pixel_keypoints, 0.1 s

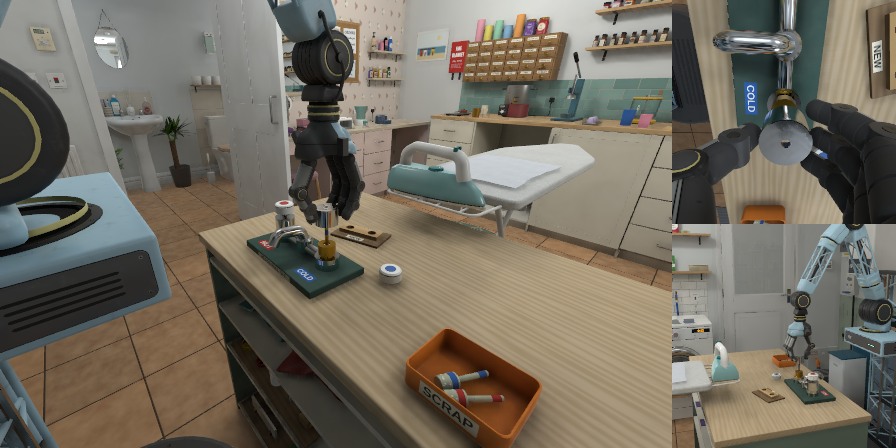R -21 -31 648, 1 92 40, 79 -25 56, 47, tips 0 -35 176, 30 30 178, 0 35 179, -30 30 178. Camera 386, -1 -92 -40

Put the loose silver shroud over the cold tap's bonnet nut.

R488393502479483509498475495t500505499i500499500m500494499r500499500
